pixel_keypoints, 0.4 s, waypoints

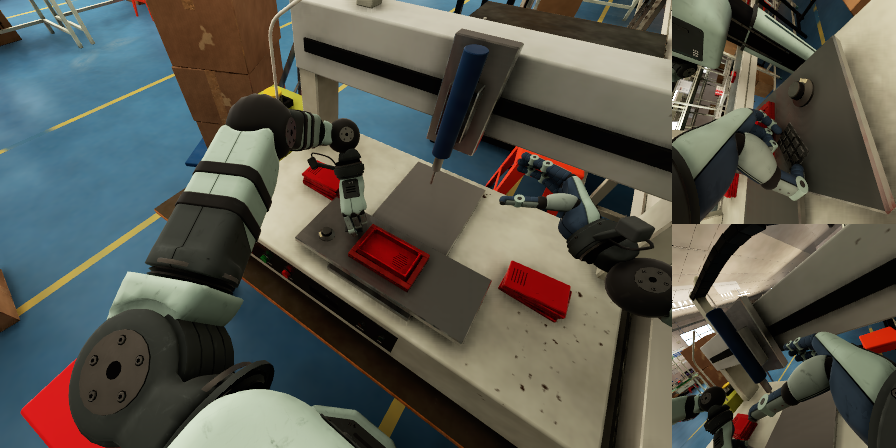R 283 -70 467, -81 -40 43, 57 -71 41, 81, tips 13 -10 103, 18 89 104, 3 90 105, -11 90 102. L 45 -2 707, 24 61 76, 0 -78 62, 33, tips 12 -7 93, 13 -70 93, 6 -36 62, -8 -34 55. Camera 585, 0 -62 -79

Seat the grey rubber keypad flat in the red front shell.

R771474501668464501689402501 L507447505517488501518511507t500494499i500505499m500500499r500500498
